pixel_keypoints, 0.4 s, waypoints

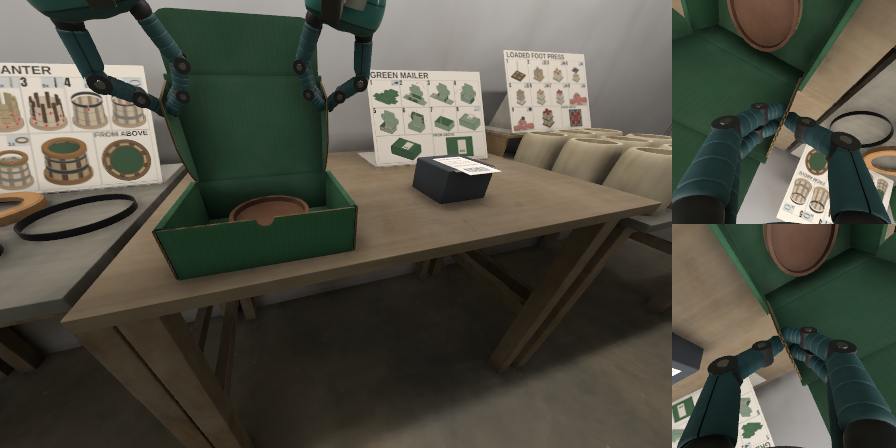R -16 -185 335, -24 59 78, -96 -27 -9, 0, tips 0 -7 142, 12 4 143, -12 11 145. L -221 -155 288, 3 55 84, -79 52 -32, 0, tips 0 7 142, 12 -4 142, -12 -11 145. Base. Head -15 31. Camera 994, 0 -86 -52

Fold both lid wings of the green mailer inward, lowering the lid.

R533209360503355448490347442t500511494i500496498m500484493 L203182311316369434333357428t500488494i500506497m500518492 B500500500 E501500
